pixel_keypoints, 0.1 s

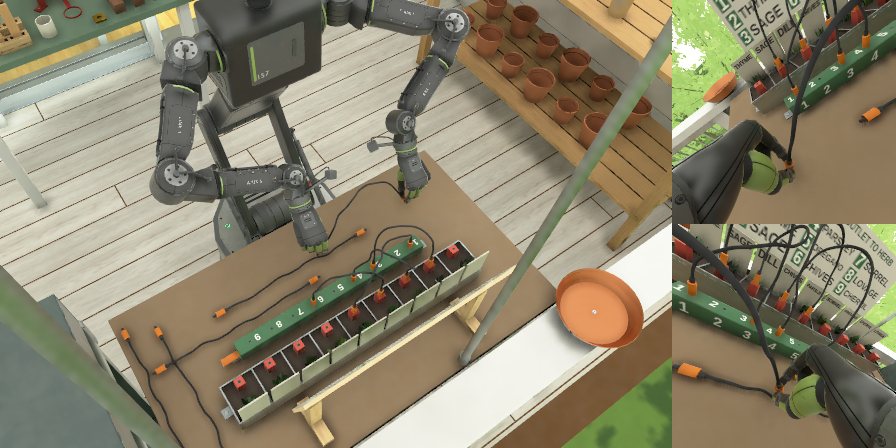R -41 64 1562, 11 57 82, 38 74 -56, 2, tips 15 35 124, 16 58 126, 6 45 63, -10 43 56, -22 42 51. L 197 -78 1661, -10 58 81, -53 -72 46, 2, tips 14 -34 125, 16 -57 126, 7 -45 63, -10 -42 56, -22 -42 51. Base. Camera 2206, 3 -53 -85

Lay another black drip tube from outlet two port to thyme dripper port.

R478486507488520505489525507t502513496i502486495m500500500r500500500l500500500 L577411505563452500566457502t502484494i503516494m500500500r500500500l500500500 B500500500
